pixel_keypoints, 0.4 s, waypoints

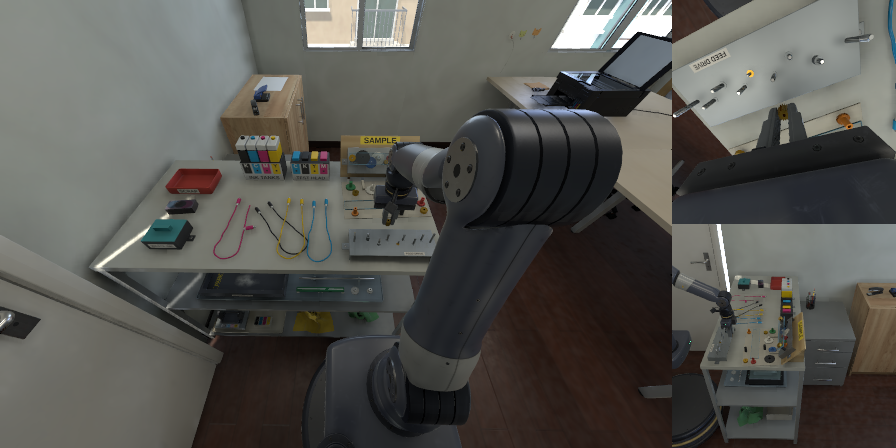R 162 -12 691, 0 63 78, -100 -7 5, 14. Base. Head 0 50. Camera 594, 0 -64 -77

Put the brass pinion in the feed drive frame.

R574472432568515440560513441 B501500500 E503500
